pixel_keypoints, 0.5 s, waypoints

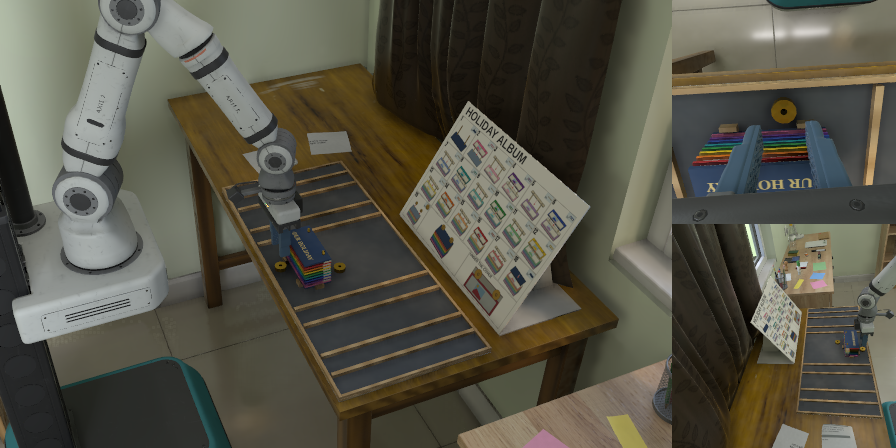R -113 42 1664, -1 80 60, -42 -55 72, 33. Camera 1112, 1 -80 -60

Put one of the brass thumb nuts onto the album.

R442488519448569518439546518
